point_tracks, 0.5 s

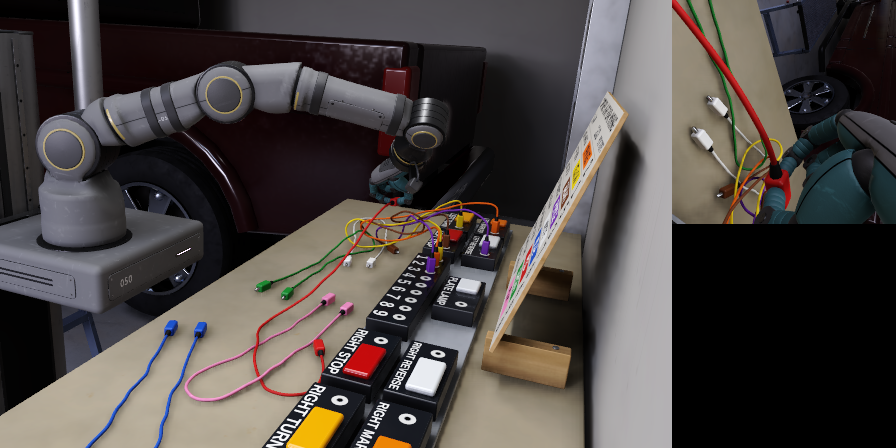R 112 -39 1120, 34 65 68, -83 -13 54, 4, tips 15 27 90, 17 49 92, 6 38 52. Base. Camera 432, 6 -95 -29
0: (376.4, 155.2, 1.038)
1: (400.8, 202.7, 1.114)
2: (389.6, 201.3, 1.126)
3: (0.015, 0.027, 0.090)
4: (0.017, 0.049, 0.092)
5: (0.006, 0.038, 0.052)
base: (0.000, 0.000, 0.000)

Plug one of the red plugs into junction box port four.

0: (396.3, 148.7, 1.029)
1: (405.0, 210.0, 1.086)
2: (399.7, 205.2, 1.102)
3: (0.016, 0.035, 0.087)
4: (0.017, 0.040, 0.087)
